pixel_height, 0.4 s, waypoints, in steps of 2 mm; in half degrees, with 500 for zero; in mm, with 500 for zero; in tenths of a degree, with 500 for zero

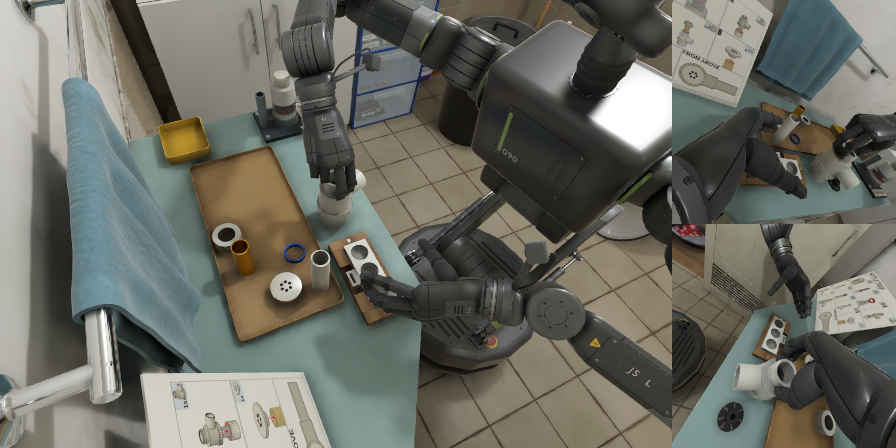R 21 512 451, 2 100 1, 32 0 -95, 33, tips 9 23 123, 25 69 125, 6 71 125, -10 43 56, -22 41 51. L 117 517 287, -52 34 78, 83 0 55, 96, tips 15 12 123, 21 -106 124, 4 -106 125, -13 -107 122, -28 -104 102. Base. Camera 1392, 3 82 57, 100 -4 0

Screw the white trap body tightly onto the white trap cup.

R336184434499484500485t507538486i496480494m499480493r500500500l501500500 L396260438 B500500500
